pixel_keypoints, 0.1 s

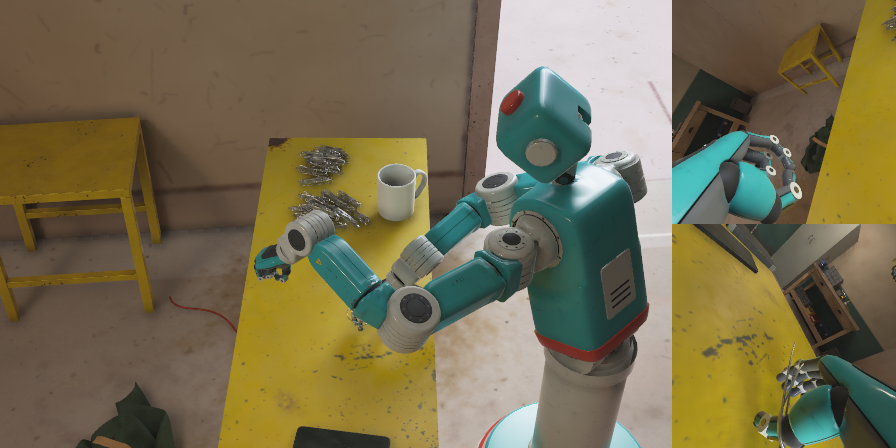R 65 185 1816, -13 78 61, -94 11 -34, 30, tips 10 11 82, 13 52 83, 2 51 83, -8 51 81, -17 53 72. L -102 94 1651, 3 76 65, 88 28 -37, 0, tips 10 -27 72, 15 -32 72, 4 -29 45, -7 -27 40, -14 -27 36. Camera 1857, -2 -76 -65

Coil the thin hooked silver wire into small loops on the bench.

R544574500544644499523649501t500504500i501494500m500495500r500495500l498501500 L434501500t501498499i499502499m500500499r500500500l500500499
